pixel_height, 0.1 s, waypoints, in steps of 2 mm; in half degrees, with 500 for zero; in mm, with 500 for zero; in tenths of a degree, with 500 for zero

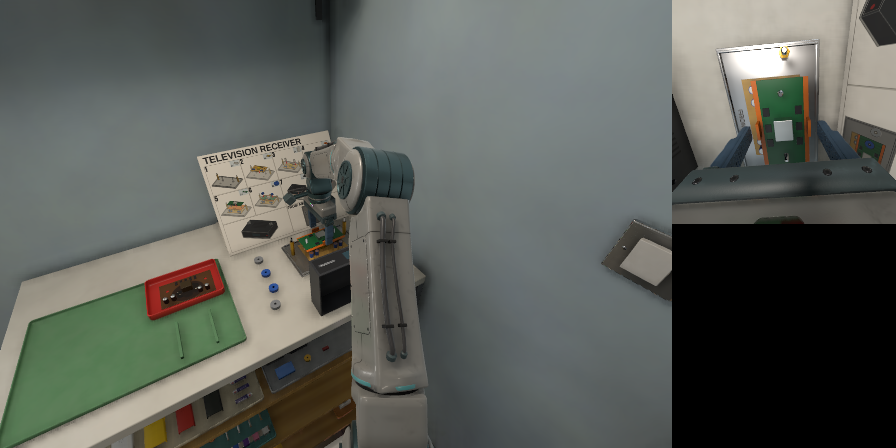R -46 573 709, 0 100 0, -53 0 85, 86. Base. Camera 1483, 0 61 79, 100 0 0

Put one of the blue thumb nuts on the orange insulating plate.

R319225466500500499500 B501500500
